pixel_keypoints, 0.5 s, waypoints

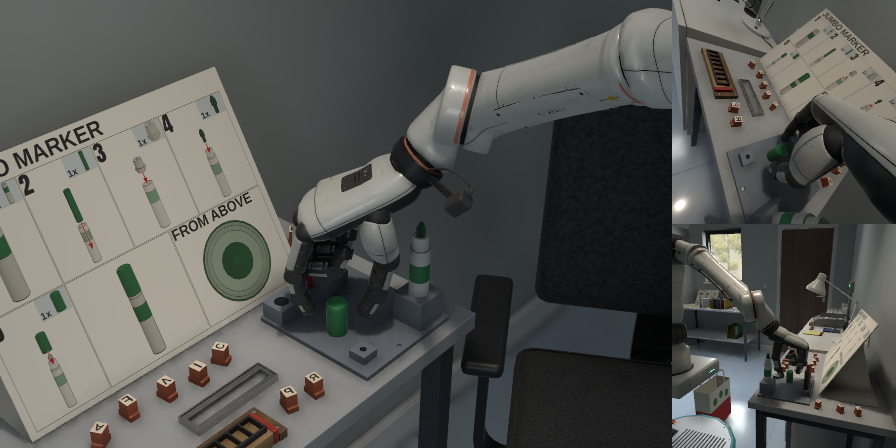R 1 95 1278, -5 84 53, -100 -5 -1, 28, tips 21 32 177, 22 101 178, 9 62 105, -14 57 93, -31 55 84. Camera 812, -1 -85 -53

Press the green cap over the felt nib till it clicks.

R506490500515616500486613500t500510500i500491500m500500500r500500500l500500500
